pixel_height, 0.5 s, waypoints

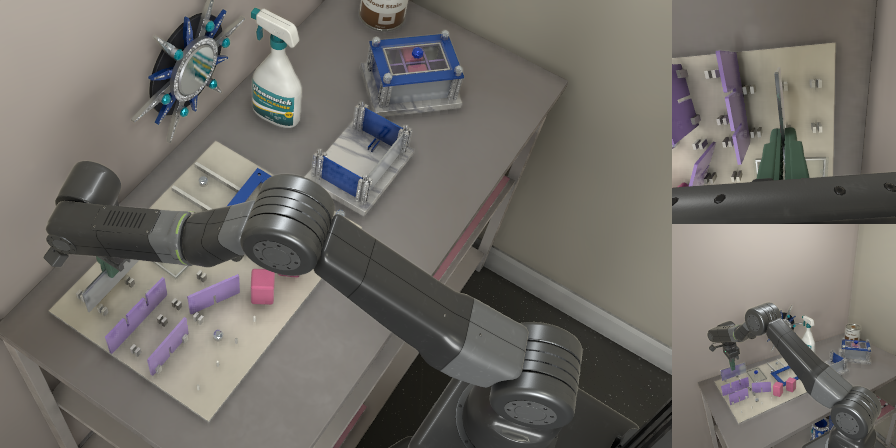R -284 1331 771, 0 100 0, -83 0 55, 2. Base. Camera 1445, 6 83 55, 100 -8 0

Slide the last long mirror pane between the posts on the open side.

R144215197501500499498
